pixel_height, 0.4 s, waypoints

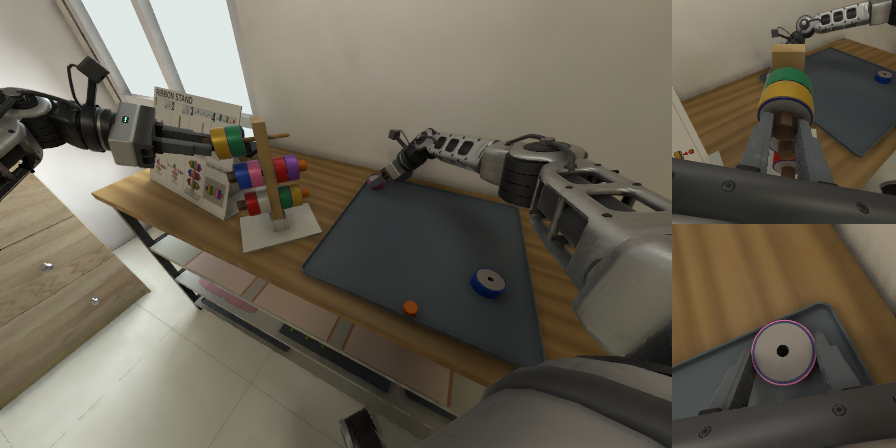R 138 391 651, -51 76 40, 62 0 78, 55. L -249 171 416, 84 34 41, 35 24 -91, 22. Base. Head -23 42. Camera 415, 0 67 74, 100 0 0

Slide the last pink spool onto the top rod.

R376180023500500500491 L214142244500500500478 B500500500
